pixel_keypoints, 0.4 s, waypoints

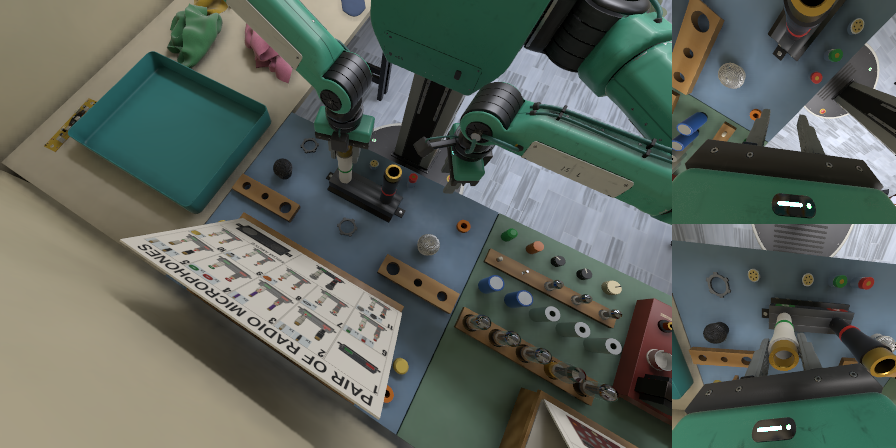R 20 -158 687, 3 34 94, 96 25 -12, 39. L 247 -100 660, 4 33 94, 4 -94 33, 40. Base. Camera 745, -4 -33 -94

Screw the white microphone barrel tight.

R507342497505389498509401498 L631384500609413500612450500 B500500500
